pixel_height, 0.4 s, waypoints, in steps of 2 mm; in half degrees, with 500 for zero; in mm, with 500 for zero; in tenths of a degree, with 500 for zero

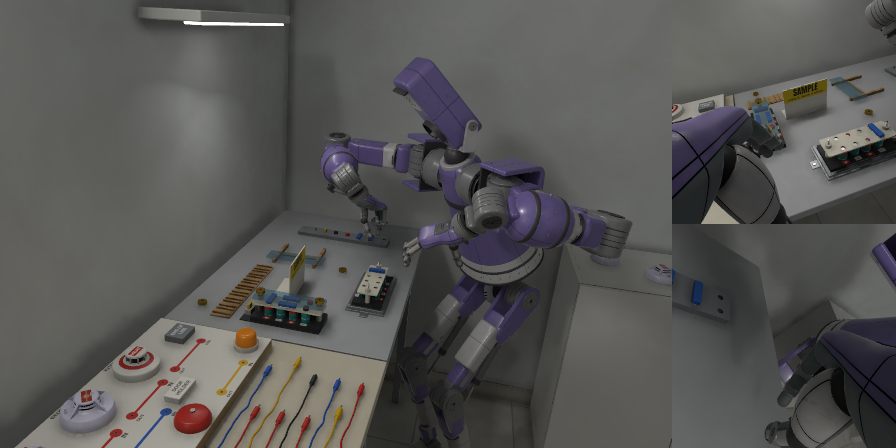R 155 638 1665, 15 97 -16, 79 -2 62, 9, tips 15 30 125, 15 64 126, 7 44 74, -10 40 66. L 258 520 1205, 10 91 41, 97 0 -25, 96, tips 15 12 123, 21 -106 124, 4 -106 125, -13 -107 122. Base. Camera 1582, 2 35 94, 100 -5 0

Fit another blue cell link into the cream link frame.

R372222466514562505501t500500500i500500500m500500500r500500500 L433258531500500500500 B500500500
